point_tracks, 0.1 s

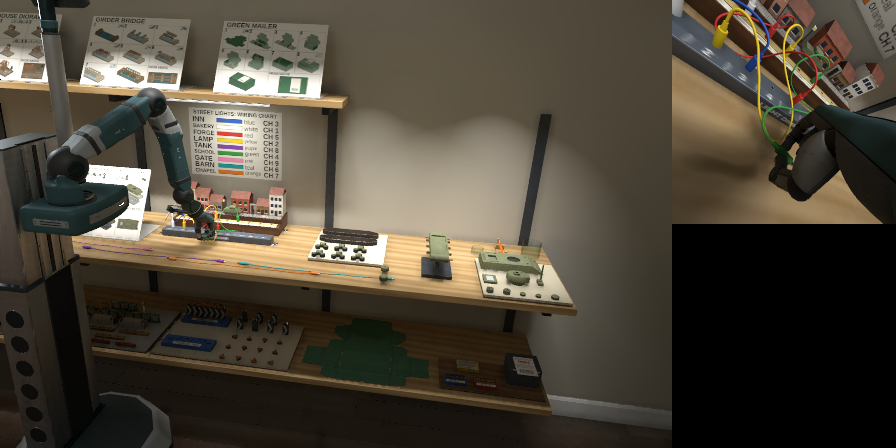R -517 67 2049, 3 97 23, 48 -22 85, 1, tips 18 35 106, 19 58 107, 7 45 63. Base. Camera 822, 4 -94 -35
0: (202.7, 210.4, 2.021)
1: (203.7, 240.4, 2.040)
2: (207.4, 239.1, 2.058)
3: (0.018, 0.035, 0.106)
4: (0.019, 0.058, 0.107)
5: (0.007, 0.045, 0.063)
base: (0.000, 0.000, 0.000)

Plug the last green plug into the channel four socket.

0: (197.7, 213.1, 2.020)
1: (204.1, 242.6, 2.041)
2: (206.9, 240.9, 2.059)
3: (0.018, 0.036, 0.106)
4: (0.019, 0.056, 0.106)
5: (0.007, 0.044, 0.064)
